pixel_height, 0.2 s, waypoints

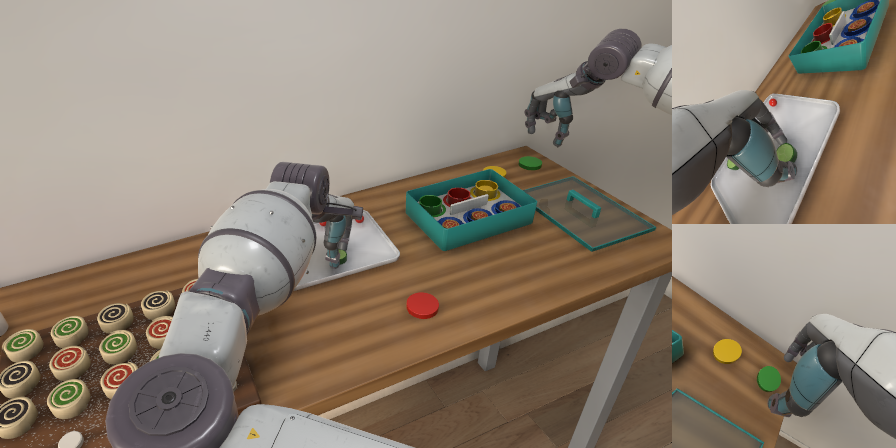R 503 569 1167, 0 100 0, -47 0 88, 41, tips 22 15 153, 21 101 155, 9 54 92. L -25 651 820, 0 100 0, -30 0 -96, 19, tips 21 -29 153, 23 -82 155, 9 -54 88. Camera 676, -3 58 82, 100 5 0

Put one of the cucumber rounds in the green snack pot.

R544132107500500500501t500500500i500500500m500500500 L337243045500500500486t500496499i501505499m500500498
